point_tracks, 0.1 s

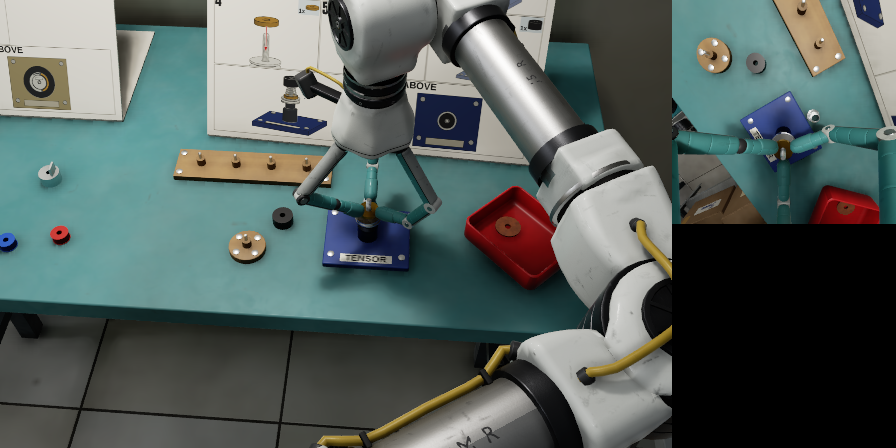R 39 -3 905, 1 62 78, 90 -34 26, 16, tips 0 -14 166, 13 7 167, -13 7 167. Base. Camera 1622, -1 -62 -78
0: (371.3, 148.4, 0.811)
1: (354.6, 225.9, 0.900)
2: (382.4, 215.3, 0.910)
3: (0.000, -0.014, 0.166)
4: (0.013, 0.007, 0.167)
5: (-0.013, 0.007, 0.167)
base: (0.000, 0.000, 0.000)

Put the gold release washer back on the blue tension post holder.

0: (370.5, 152.0, 0.815)
1: (359.6, 226.5, 0.907)
2: (375.9, 220.3, 0.912)
3: (0.000, -0.010, 0.164)
4: (0.007, 0.005, 0.165)
5: (-0.007, 0.003, 0.164)
